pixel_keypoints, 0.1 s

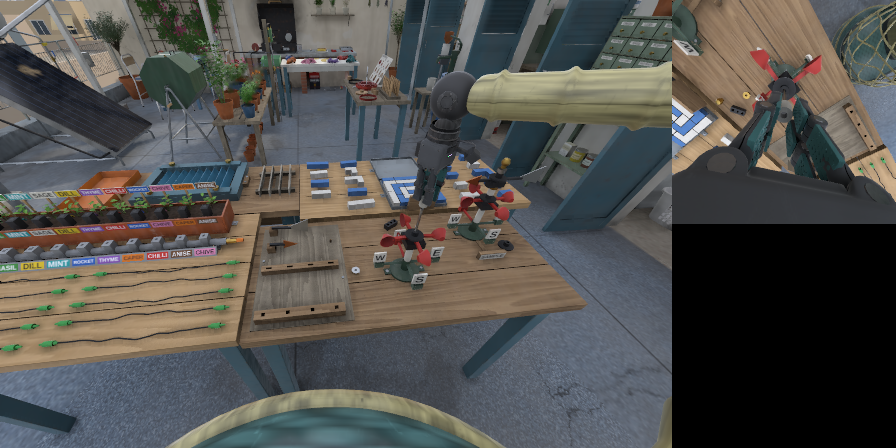R 235 -78 634, 1 74 67, -74 45 -49, 17. Base. Camera 677, 0 -75 -66

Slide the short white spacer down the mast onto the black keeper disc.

R599396512590456508584463515 B500500500
